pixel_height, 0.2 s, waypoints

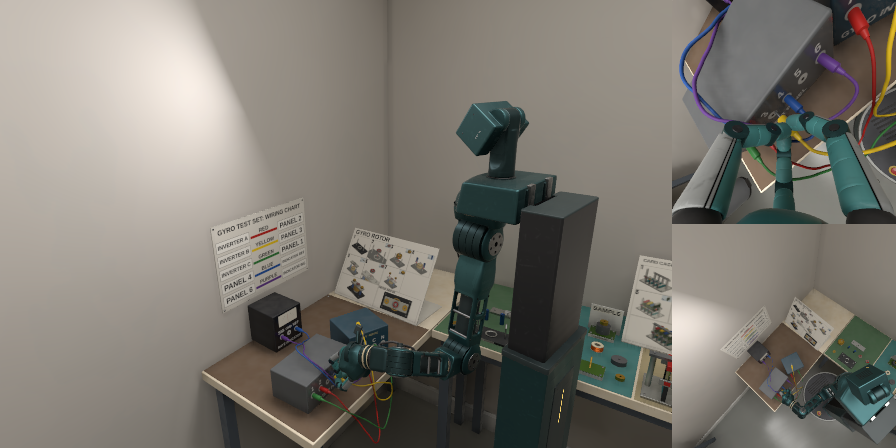R -26 787 995, -43 78 46, 73 60 -33, 0, tips 0 1 142, 10 6 150, -10 6 149. Base. Camera 867, -1 31 95, 100 4 0

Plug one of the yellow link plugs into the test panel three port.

R336382065499500500527t500511492i466480469m533481470 B500500500
